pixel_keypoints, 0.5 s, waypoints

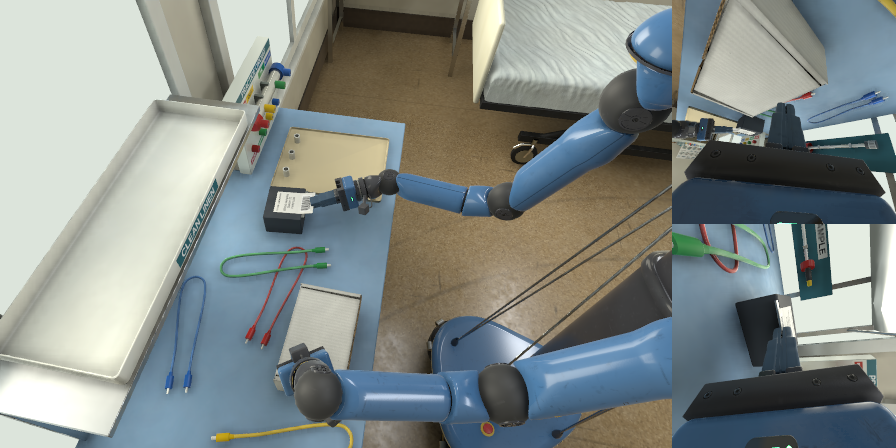R -62 -63 1195, -97 25 5, -20 -58 -79, 0. L -78 278 856, -23 7 97, -92 32 -24, 0. Base. Camera 1860, 1 -58 -81

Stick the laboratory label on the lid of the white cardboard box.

R517441481477461482475454482 L471722501455701500467694501 B500500500
